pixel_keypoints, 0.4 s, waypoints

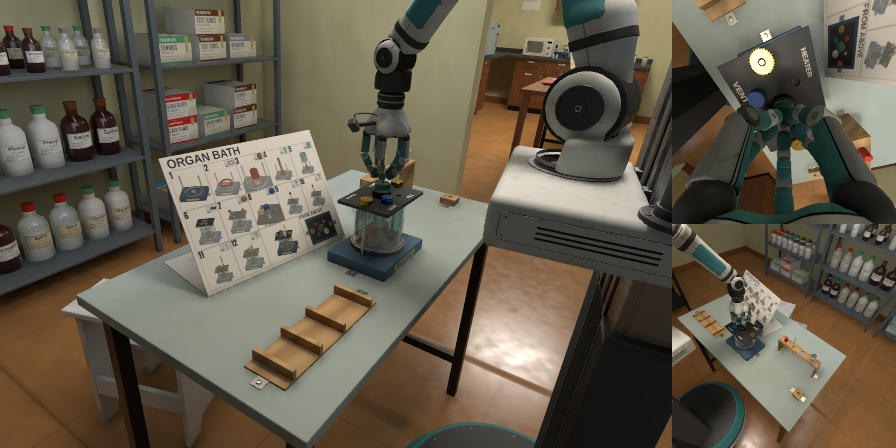R 111 -122 1040, -5 90 43, 33 -39 86, 16, tips 0 -16 147, 16 -5 147, 10 14 147, -9 13 146, -16 -5 147. Base. Camera 552, 5 -90 -43

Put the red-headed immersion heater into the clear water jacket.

R553301513546382508550375517t500493500i507497500m504506499r496506500l494497500
